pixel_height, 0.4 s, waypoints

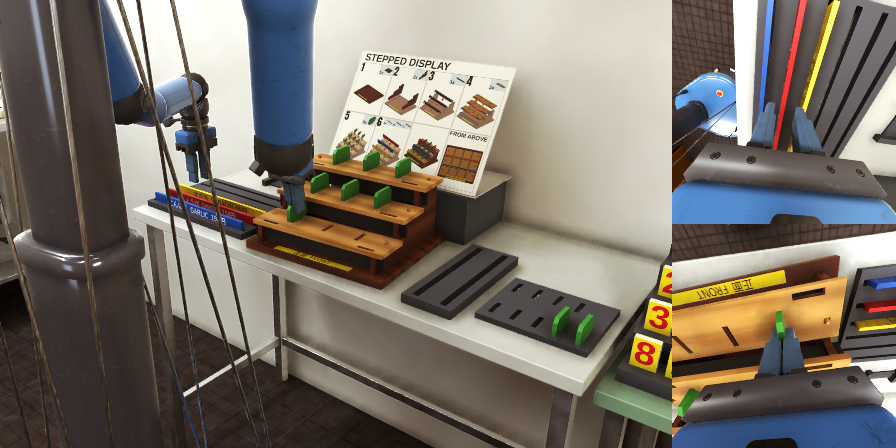R -88 532 1368, 10 98 14, -82 0 57, 7. L -347 533 1583, 0 100 0, 63 0 78, 27. Base. Camera 636, 0 39 92, 100 0 0

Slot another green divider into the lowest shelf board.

R295210091500500500493 L199175102 B500500500
